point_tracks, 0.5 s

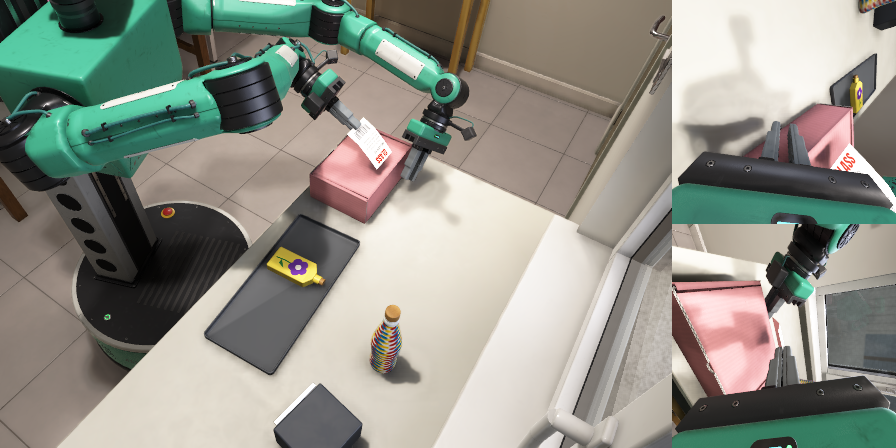R 40 -221 1137, 73 68 7, 41 -35 -85, 0. L 172 -117 1204, -40 87 28, -72 -11 -68, 12. Base. Camera 1651, 2 -62 -78
0: (313.4, 86.3, 1.128)
1: (351.1, 126.1, 1.145)
2: (355.0, 121.5, 1.129)
10: (431.3, 126.4, 1.170)
11: (403.8, 172.2, 1.193)
12: (412.4, 174.7, 1.215)
base: (0.000, 0.000, 0.000)

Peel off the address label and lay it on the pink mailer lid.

0: (313.1, 95.5, 1.148)
1: (350.1, 134.4, 1.166)
2: (354.0, 130.0, 1.149)
10: (431.2, 126.3, 1.170)
11: (403.8, 172.1, 1.193)
12: (412.3, 174.6, 1.215)
